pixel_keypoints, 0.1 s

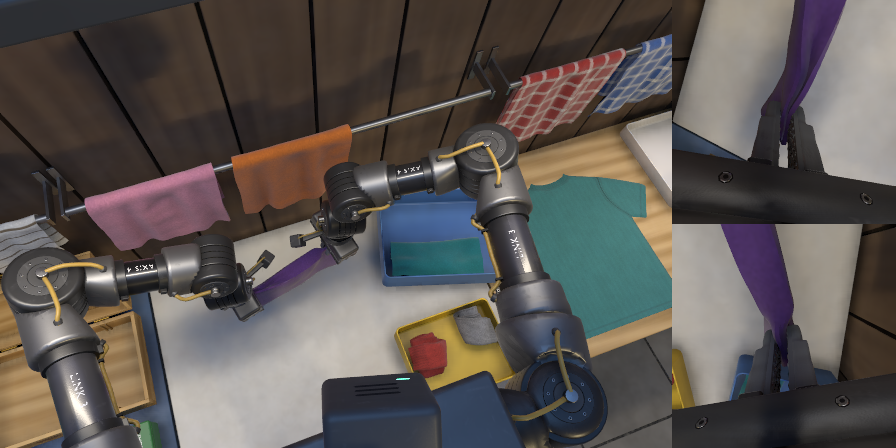R -19 52 1127, -15 31 94, -54 -82 19, 8. L -192 154 1080, 0 21 98, 54 82 -18, 9. Camera 1284, 0 -42 -91

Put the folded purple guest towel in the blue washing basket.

R499509500493539501488527499 L400598500413611501409598499
